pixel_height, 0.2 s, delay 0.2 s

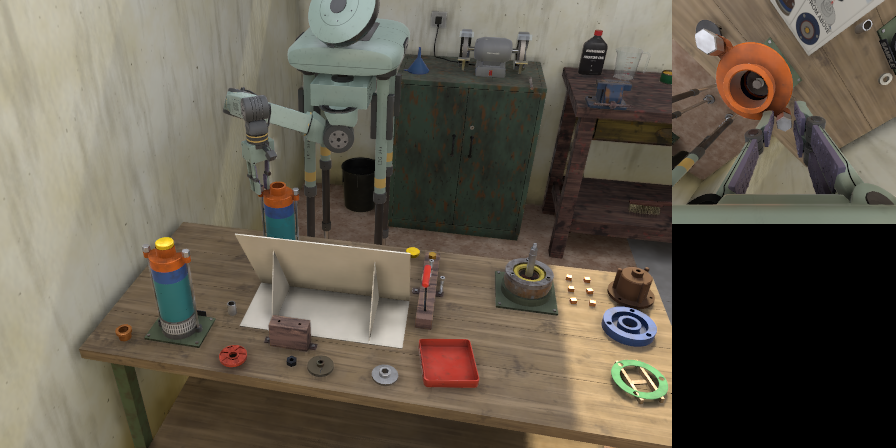R -231 857 1590, 0 100 0, -79 0 -61, 26. Base. Camera 1142, 0 53 85, 100 0 0

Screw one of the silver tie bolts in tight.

R260184285500489500482 B500500500
